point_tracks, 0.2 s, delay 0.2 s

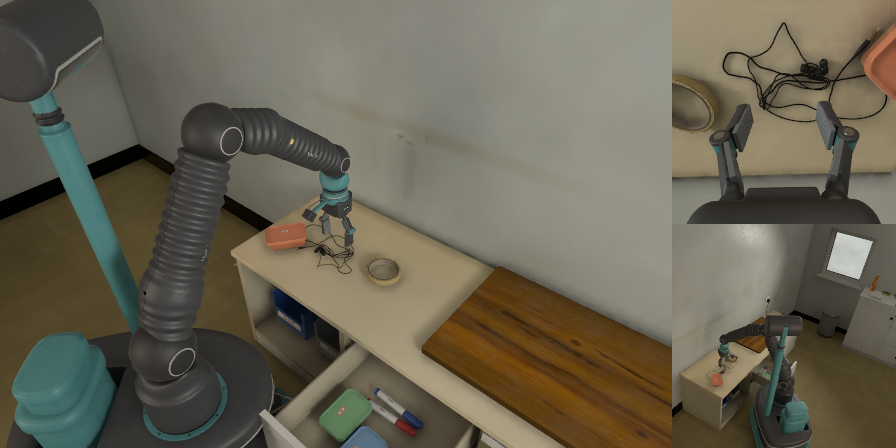R 4 32 1298, 4 79 61, -73 -39 56, 70. Camera 1282, -4 -79 -61
0: (334.6, 198.2, 1.225)
1: (348.9, 241.6, 1.273)
2: (324.5, 228.2, 1.323)

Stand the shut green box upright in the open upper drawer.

0: (344.6, 208.1, 1.234)
1: (352.1, 248.1, 1.292)
2: (339.9, 239.6, 1.323)
